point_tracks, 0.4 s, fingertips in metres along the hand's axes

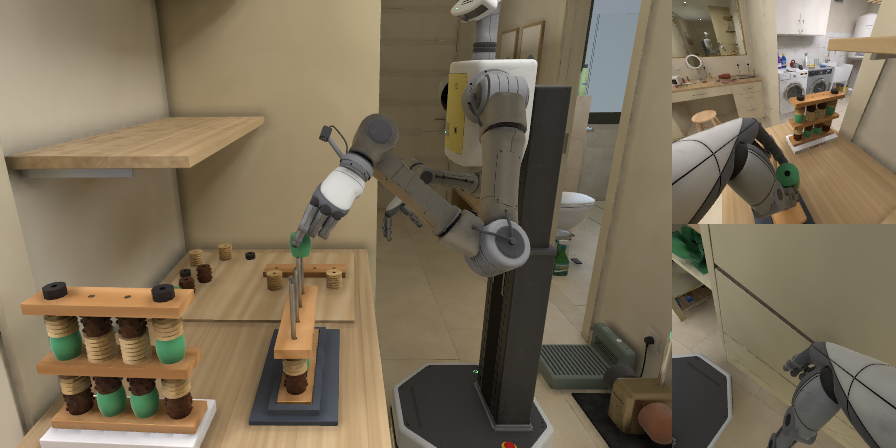R 255 27 1696, 39 88 29, -92 37 12, 104, tips 9 -10 133, 25 112 135, 7 113 135, -11 113 131. L -64 22 834, -52 77 38, 17 -34 93, 19, tips 15 -26 134, 17 -74 135, 7 -49 68, -11 -47 60. Base. Camera 1400, -1 -95 -31
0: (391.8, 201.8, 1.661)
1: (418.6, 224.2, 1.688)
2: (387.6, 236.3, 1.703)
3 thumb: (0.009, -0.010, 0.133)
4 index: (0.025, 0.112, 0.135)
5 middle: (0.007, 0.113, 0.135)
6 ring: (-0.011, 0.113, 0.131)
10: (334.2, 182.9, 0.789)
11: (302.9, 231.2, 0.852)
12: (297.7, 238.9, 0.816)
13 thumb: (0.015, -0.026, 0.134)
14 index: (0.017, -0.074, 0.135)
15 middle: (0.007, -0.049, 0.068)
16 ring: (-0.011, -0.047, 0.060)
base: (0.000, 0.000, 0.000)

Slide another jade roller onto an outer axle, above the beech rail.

0: (391.9, 201.7, 1.661)
1: (418.7, 224.2, 1.688)
2: (387.6, 236.2, 1.703)
10: (335.1, 219.6, 0.810)
11: (303.4, 265.7, 0.866)
12: (300.4, 271.2, 0.844)
13 thumb: (0.019, -0.052, 0.126)
14 index: (0.020, -0.049, 0.127)
15 middle: (0.007, -0.048, 0.067)
